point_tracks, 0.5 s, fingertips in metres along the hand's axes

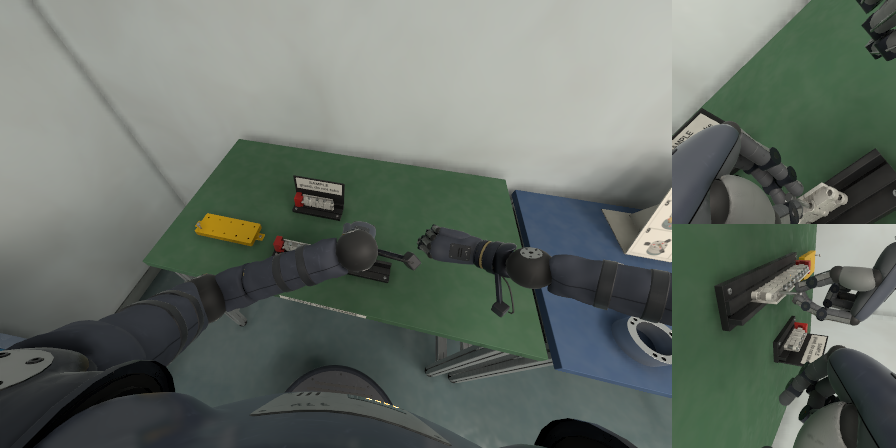R 251 44 639, 3 -24 97, -100 -3 2, 25, tips 15 19 124, 15 74 125, 7 44 74, -10 40 66, -22 39 59. L 67 74 643, -4 56 83, -24 80 -55, 0, tips 15 -38 124, 24 -54 126, 6 -51 125, -10 -42 59, -22 -41 54. Base. Head 7 54. Camera 651, 0 -59 -81
0: (451.6, 257.1, 0.522)
1: (440.6, 240.2, 0.638)
2: (423.0, 239.6, 0.640)
3 thumb: (0.015, 0.019, 0.124)
4 index: (0.015, 0.074, 0.125)
5 middle: (0.007, 0.044, 0.074)
6 ring: (-0.010, 0.040, 0.066)
7 little: (-0.022, 0.039, 0.059)
10: (367.6, 226.2, 0.544)
11: (359.8, 254.8, 0.637)
12: (361.2, 248.2, 0.648)
13 thumb: (0.015, -0.038, 0.124)
14 index: (0.024, -0.054, 0.126)
15 middle: (0.006, -0.051, 0.125)
16 ring: (-0.010, -0.042, 0.059)
17 little: (-0.022, -0.041, 0.054)
base: (0.000, 0.000, 0.000)
head: (0.116, 0.936)

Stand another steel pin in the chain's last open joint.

0: (451.6, 257.1, 0.523)
1: (440.6, 240.2, 0.639)
2: (423.0, 239.6, 0.640)
4 index: (0.015, 0.075, 0.126)
5 middle: (0.007, 0.044, 0.073)
6 ring: (-0.010, 0.040, 0.065)
7 little: (-0.021, 0.039, 0.059)
10: (367.6, 227.6, 0.547)
11: (359.9, 255.8, 0.641)
12: (361.3, 249.2, 0.652)
13 thumb: (0.015, -0.044, 0.122)
14 index: (0.023, -0.050, 0.124)
15 middle: (0.006, -0.049, 0.124)
16 ring: (-0.010, -0.041, 0.059)
17 little: (-0.021, -0.041, 0.054)
